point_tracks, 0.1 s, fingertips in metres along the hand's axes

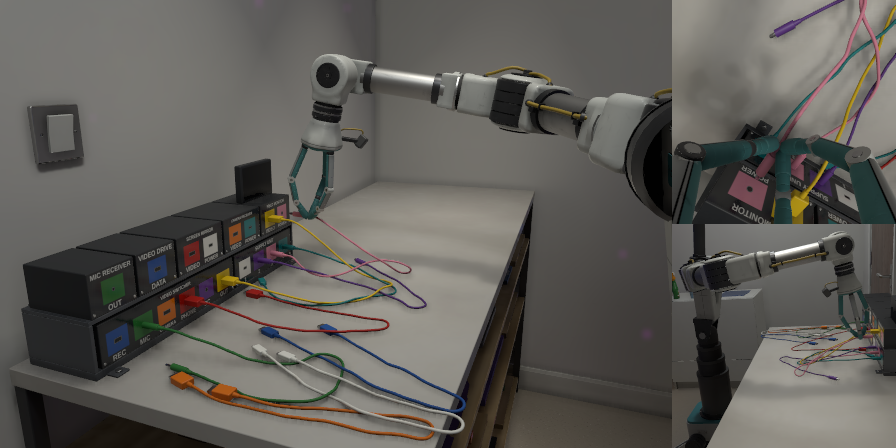R -57 -22 1157, -18 93 33, -37 25 -90, 1, tips 0 -12 199, 3 1 199, -5 2 200. Base. Camera 393, -1 -97 -25
0: (317.9, 158.3, 1.118)
1: (310.4, 211.6, 1.166)
2: (306.4, 213.8, 1.148)
3 thumb: (0.000, -0.012, 0.199)
4 index: (0.003, 0.001, 0.199)
5 middle: (-0.005, 0.002, 0.200)
base: (0.000, 0.000, 0.000)

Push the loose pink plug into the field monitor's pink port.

0: (316.5, 158.2, 1.118)
1: (309.6, 211.4, 1.168)
2: (305.0, 213.9, 1.147)
3 thumb: (0.000, -0.004, 0.197)
4 index: (-0.009, -0.005, 0.195)
5 middle: (0.009, -0.005, 0.194)
